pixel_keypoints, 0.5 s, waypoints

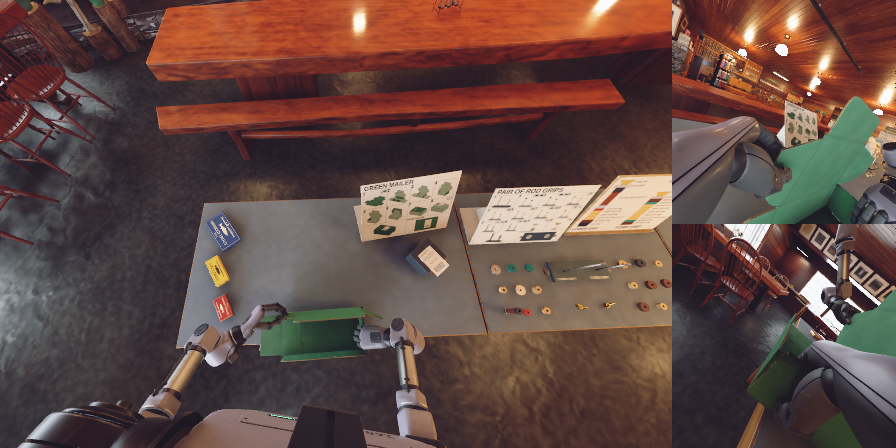R 107 458 896, -20 32 93, -98 1 -22, 5, tips 15 36 122, 21 56 125, 5 56 126, -12 57 121, -30 58 109. L -185 334 792, 91 18 38, -14 98 -12, 0, tips 16 -49 121, 22 -63 124, 5 -60 124, -12 -58 121, -31 -60 109. Base. Head 8 68. Camera 1829, 0 -37 -93

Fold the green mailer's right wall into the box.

R531677507527668506524669511t505532484i498480490m500487493r501494498l501493499 L411638501447643501448635501t503474484i499517493m500511495r500501500l500500500 E499500
